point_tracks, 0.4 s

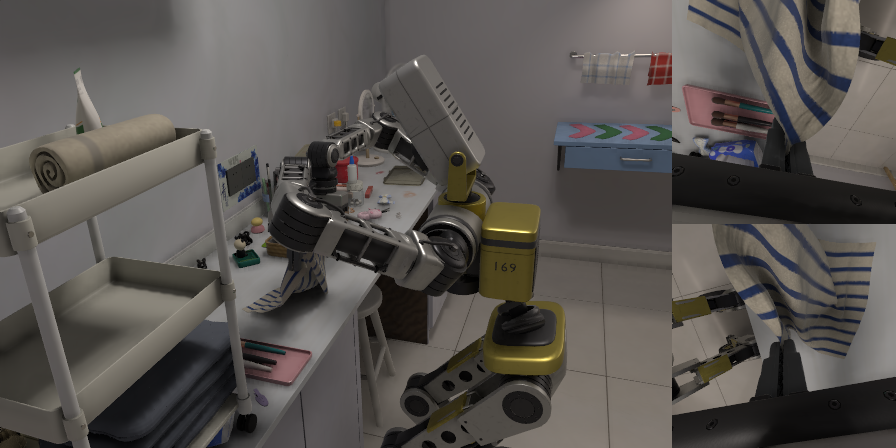R -30 40 1419, 0 97 25, -93 -9 37, 2. L -91 91 1289, -2 98 19, 93 9 -36, 2. Base. Camera 1492, -6 -93 -37
0: (322.3, 190.8, 1.389)
1: (326.8, 239.7, 1.415)
2: (318.4, 238.8, 1.423)
10: (294.4, 210.6, 1.266)
11: (298.3, 264.7, 1.285)
12: (289.4, 263.5, 1.293)
base: (0.000, 0.000, 0.000)

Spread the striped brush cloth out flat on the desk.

0: (326.7, 166.5, 1.390)
1: (328.4, 216.8, 1.402)
2: (320.7, 216.1, 1.409)
10: (299.0, 190.6, 1.261)
11: (299.7, 246.0, 1.269)
12: (291.4, 245.0, 1.276)
